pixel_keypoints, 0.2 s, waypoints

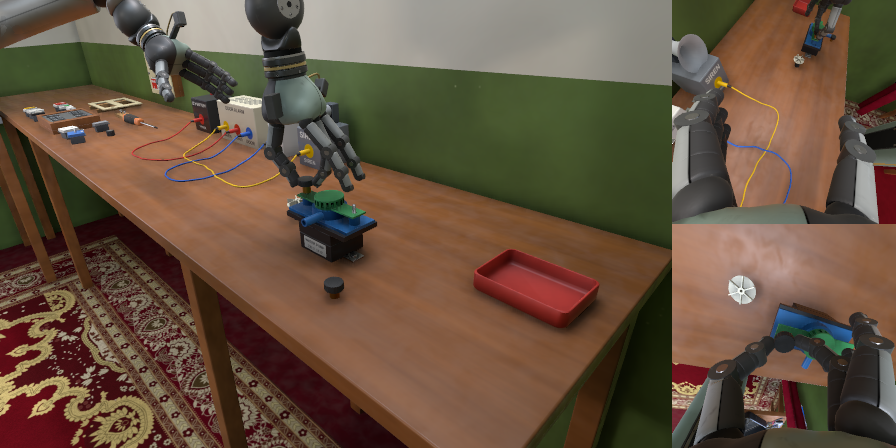R -47 -73 676, 14 90 41, 90 5 -43, 21, tips 0 -20 145, 23 79 145, 0 19 147, -23 79 145. L -277 -267 899, 66 72 -20, -56 31 -77, 126, tips 0 76 145, 23 -74 147, 0 -74 147, -23 -74 147. Base. Camera 335, -5 -90 -44

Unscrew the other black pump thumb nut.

R454307499456426501480428495t500499500i500500500m500500499r500501500 L329245500333306500390298500 B500500500
